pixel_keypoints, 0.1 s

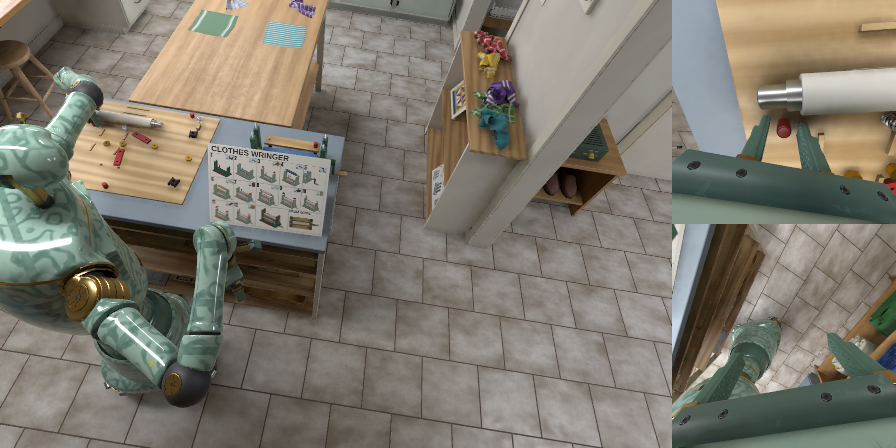R -283 150 1003, -8 54 84, 59 70 -39, 110. L -1028 -432 1592, -9 54 84, 91 39 -15, 36. Base. Camera 1219, 9 -54 -84

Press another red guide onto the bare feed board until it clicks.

R386552500 L245312500261348502256345498
